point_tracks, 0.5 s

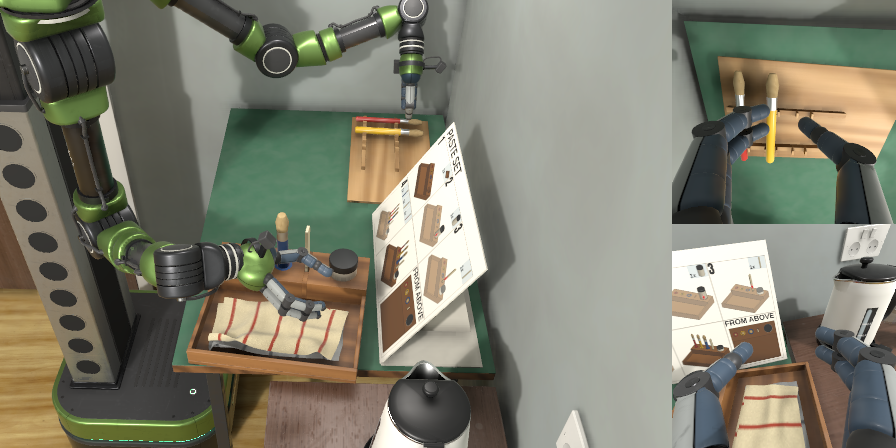R -28 110 1112, 92 37 11, -18 66 -73, 69, tips 0 -44 145, 12 42 147, -12 43 146. L 185 -293 1674, 3 76 65, -7 65 -76, 31, tips 0 25 145, 12 -24 147, -12 -23 147. Base. Camera 1017, 3 -74 -67
0: (251.7, 262.4, 1.099)
1: (323.3, 269.6, 1.145)
2: (312.9, 308.1, 1.079)
3: (0.000, -0.044, 0.145)
4: (0.012, 0.042, 0.147)
5: (-0.012, 0.043, 0.146)
10: (410.1, 64.5, 1.596)
11: (408.0, 113.1, 1.654)
12: (407.8, 102.7, 1.693)
13: (0.000, 0.025, 0.145)
14: (0.012, -0.024, 0.147)
15: (-0.012, -0.023, 0.147)
base: (0.000, 0.000, 0.000)

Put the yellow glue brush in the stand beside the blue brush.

0: (251.5, 262.3, 1.099)
1: (323.2, 269.3, 1.145)
2: (312.7, 308.3, 1.079)
3: (0.000, -0.045, 0.145)
4: (0.012, 0.043, 0.147)
10: (413.6, 70.9, 1.622)
11: (408.6, 117.9, 1.683)
12: (408.3, 107.1, 1.721)
